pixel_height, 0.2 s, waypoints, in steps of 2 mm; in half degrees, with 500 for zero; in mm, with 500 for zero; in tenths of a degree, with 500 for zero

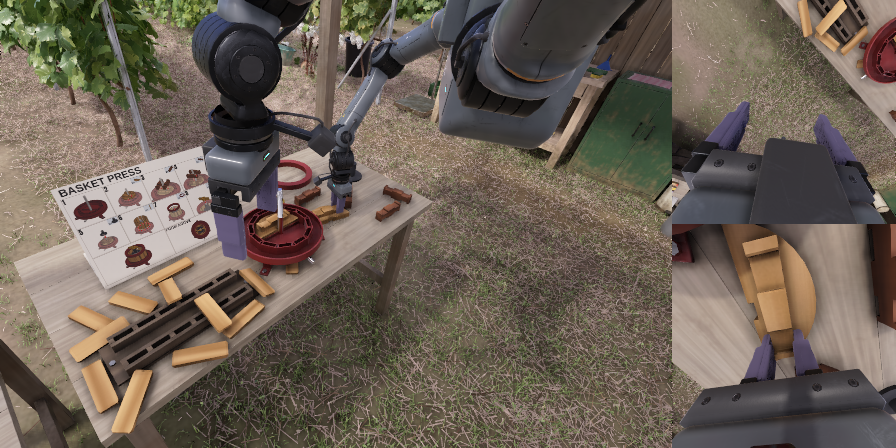R 72 795 1067, 0 100 0, -52 0 85, 28. L -88 305 359, 0 100 0, 23 0 97, 94. Base. Camera 1610, 5 63 77, 100 -8 0

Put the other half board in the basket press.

R344187447500499500472 L251222653 B500500500
